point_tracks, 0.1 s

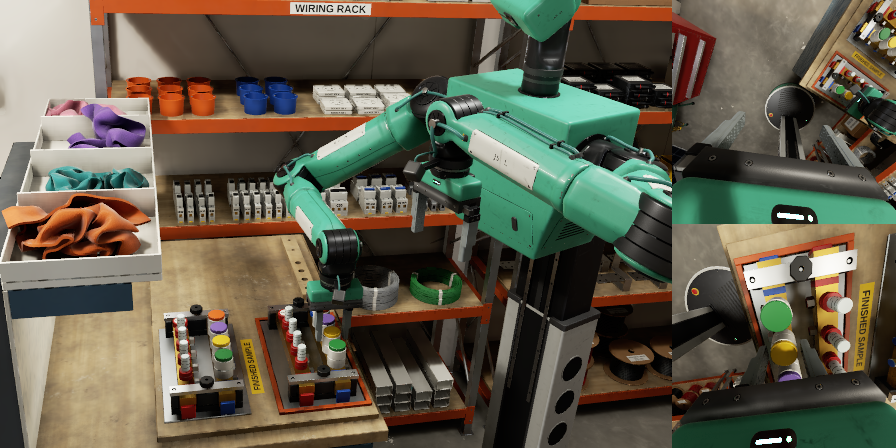R -9 233 1673, -6 90 43, -97 4 -24, 46. L 174 25 1309, -6 90 43, -55 -39 74, 110. Base. Camera 1039, 6 -90 -43
0: (334.3, 283.5, 1.622)
1: (345.8, 331.2, 1.681)
2: (315.5, 333.6, 1.665)
10: (448.2, 171.0, 1.257)
11: (415.1, 222.8, 1.357)
12: (466.0, 254.1, 1.261)
base: (0.000, 0.000, 0.000)

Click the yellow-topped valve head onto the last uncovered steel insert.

0: (334.9, 274.6, 1.613)
1: (346.5, 323.0, 1.672)
2: (316.0, 325.3, 1.656)
10: (448.3, 171.1, 1.257)
11: (415.1, 222.9, 1.357)
12: (466.1, 254.2, 1.261)
